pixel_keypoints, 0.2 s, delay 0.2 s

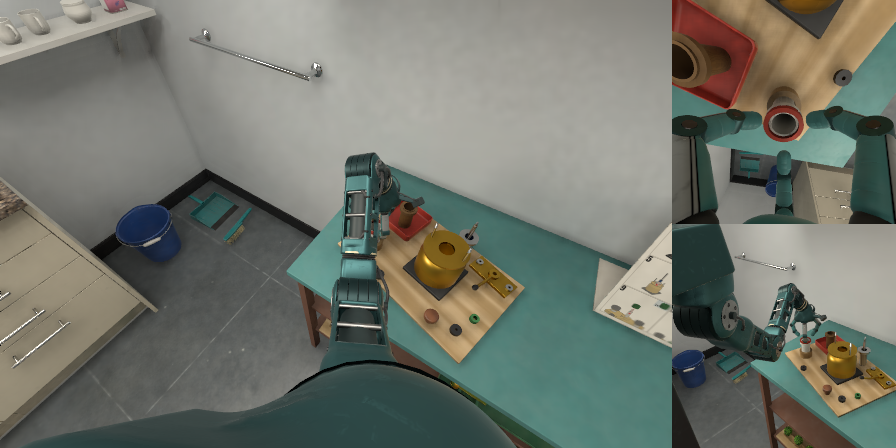R 111 -2 804, 0 62 78, -77 50 -40, 56, tips 0 -36 142, 32 18 142, -32 18 142. Base. Camera 739, 0 -62 -78

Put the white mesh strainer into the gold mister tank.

R543464533546497527529516532t500505495i496498494m504498494 B500500500
